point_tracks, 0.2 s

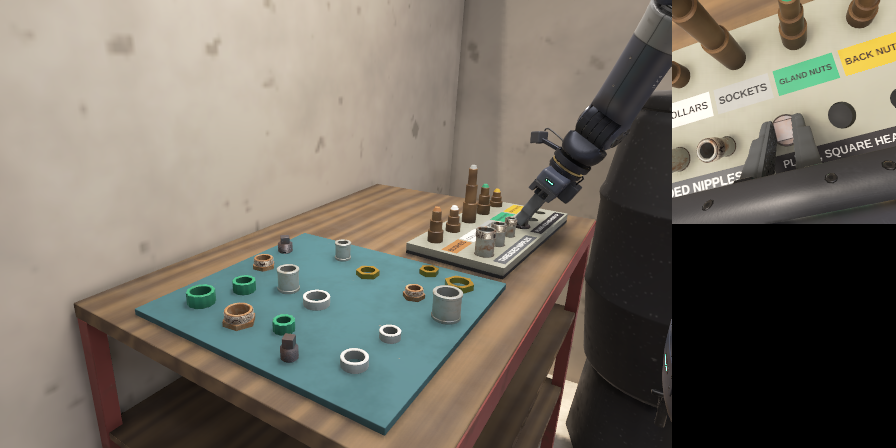R 381 -15 981, -40 71 59, 63 -25 73, 19. Base. Camera 1168, 0 -95 -32
0: (562.6, 169.9, 0.911)
1: (519.5, 217.9, 0.967)
2: (526.2, 213.3, 0.995)
base: (0.000, 0.000, 0.000)

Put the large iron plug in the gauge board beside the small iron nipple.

0: (561.6, 170.6, 0.912)
1: (520.9, 217.9, 0.974)
2: (524.3, 215.5, 0.989)
